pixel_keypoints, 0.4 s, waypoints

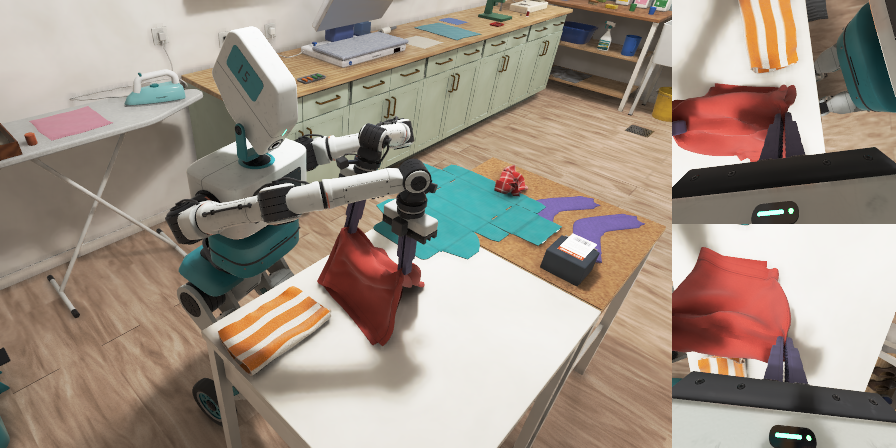R 171 109 1166, 0 83 56, 66 43 -62, 4. L 40 9 1289, -21 88 43, -69 -44 57, 6. Base. Camera 1099, 3 -81 -59

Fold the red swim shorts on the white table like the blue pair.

R573483478565540481574549477 L525424480511482479516487483 B500500500
